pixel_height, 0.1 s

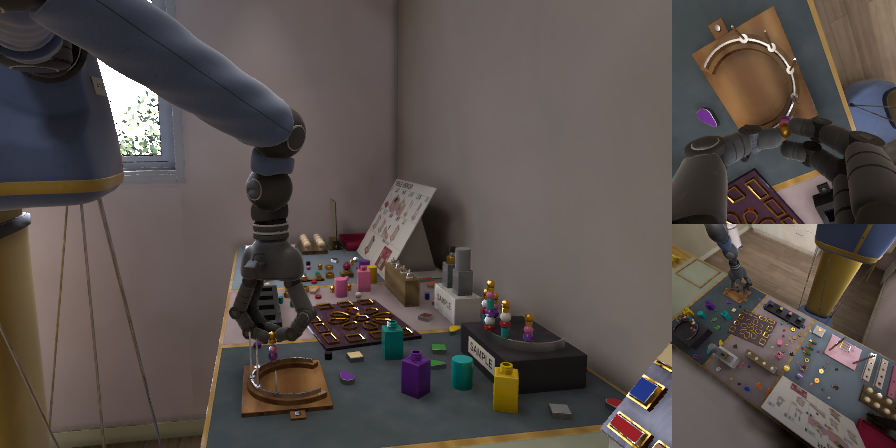R -111 334 862, 0 100 -1, -94 1 35, 1, tips 0 -13 158, 15 14 160, -15 7 159. Camera 393, 0 15 99, 100 1 0

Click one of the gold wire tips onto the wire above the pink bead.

R275339057500500500499t500512493i500486492m500492495
